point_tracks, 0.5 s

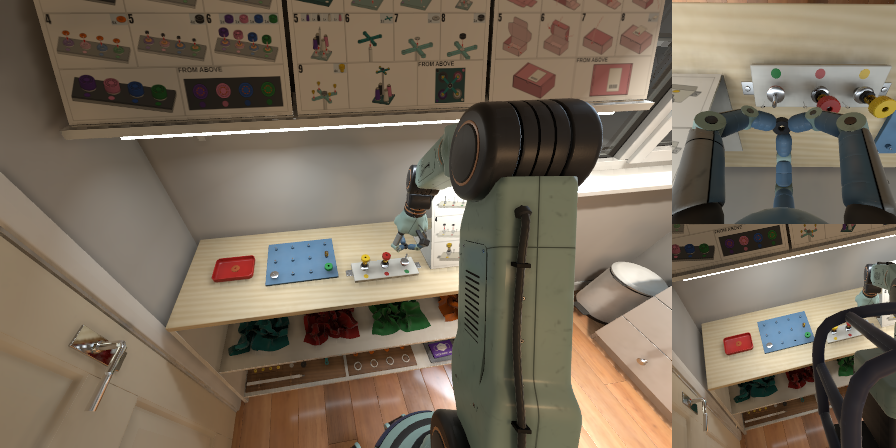R 220 74 768, 0 74 68, -93 -25 27, 15, tips 0 -18 132, 12 7 132, -12 7 132. Base. Head -25 42. Camera 666, 0 -74 -67
0: (411.2, 218.1, 0.687)
1: (408.4, 247.4, 0.763)
2: (397.7, 244.4, 0.773)
3: (0.000, -0.018, 0.132)
4: (0.012, 0.007, 0.132)
5: (-0.012, 0.007, 0.132)
base: (0.000, 0.000, 0.000)
head: (-0.435, 0.732)

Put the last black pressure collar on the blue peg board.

0: (375.0, 209.3, 0.712)
1: (373.8, 238.0, 0.790)
2: (367.8, 236.3, 0.796)
3: (0.000, -0.017, 0.131)
4: (0.008, 0.004, 0.130)
5: (-0.009, 0.005, 0.131)
